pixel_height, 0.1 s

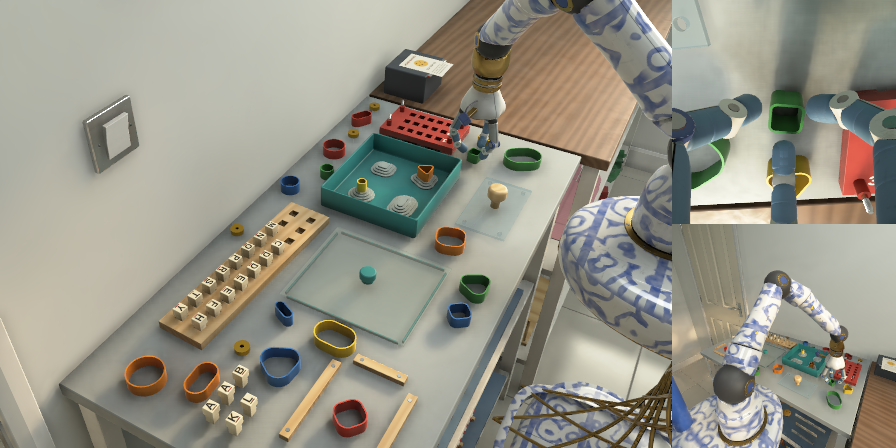R 318 830 1274, 1 100 0, -43 0 90, 35, tips 0 -26 146, 22 13 146, -22 12 146. Base. Camera 864, 1 64 77, 100 -2 0

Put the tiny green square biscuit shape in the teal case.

R474151022500500500498t500501500i499500500m501500500 B500500500
